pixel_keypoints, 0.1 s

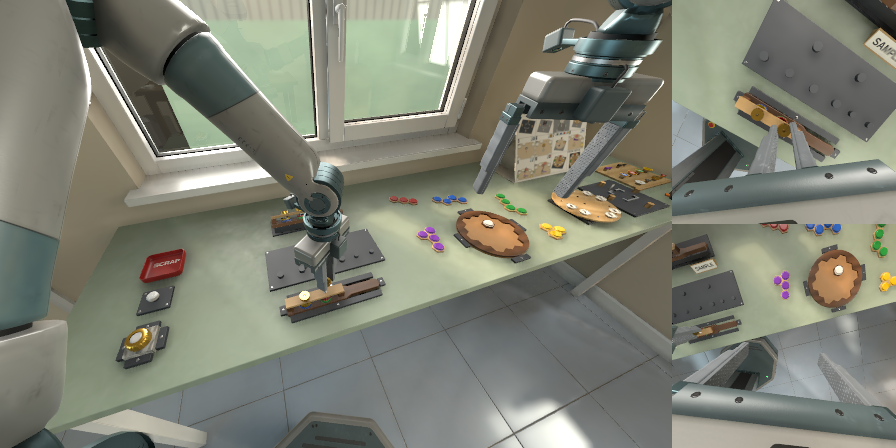R 325 -65 394, 0 74 67, 100 6 -7, 128. L -24 135 542, 0 74 68, 53 -57 63, 23. Camera 540, 0 -74 -67

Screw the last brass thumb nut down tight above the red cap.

R731334500640440500728447500 L485538496491579494484597498
